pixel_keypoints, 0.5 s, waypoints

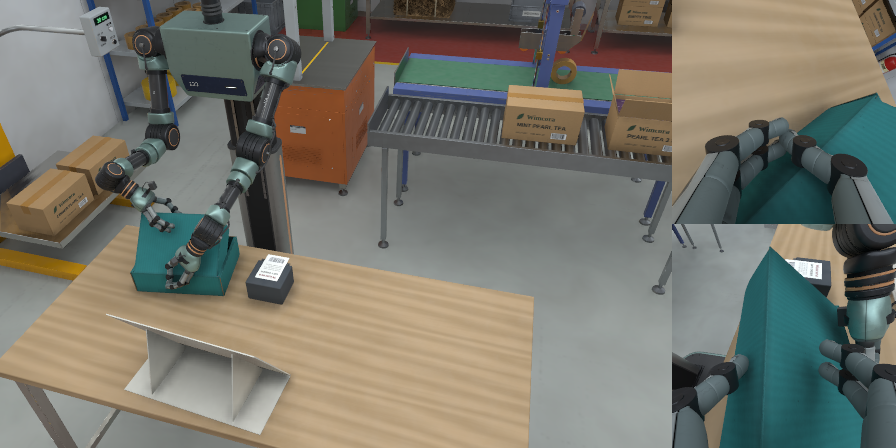R -532 -14 1821, 76 58 30, -11 56 -82, 65, tips 0 -41 146, 12 40 146, -12 40 146. L -526 187 1778, -60 71 37, -68 -69 25, 0, tips 0 4 145, 12 -4 147, -12 -4 147. Base. Camera 1297, -4 -78 -62

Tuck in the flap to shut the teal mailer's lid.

R308467508343491504335508511t500504500i500500500m500500500 L355548504334584504338590504t500499500i500502499m500502499
